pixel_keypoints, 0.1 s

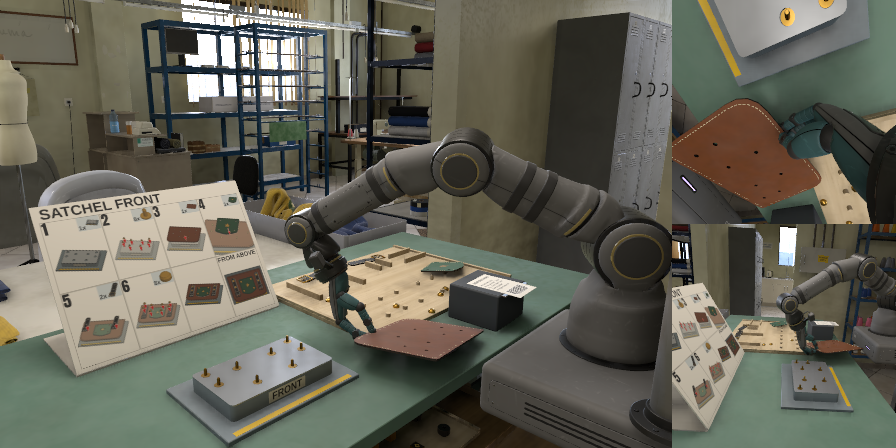R 72 181 921, 87 41 -28, -30 88 38, 0, tips 15 52 96, 21 58 107, 4 63 104. Base. Camera 450, -1 -97 -24

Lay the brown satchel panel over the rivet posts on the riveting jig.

R479589514535628506532640507t504520482i497480493m500496499 B500500500
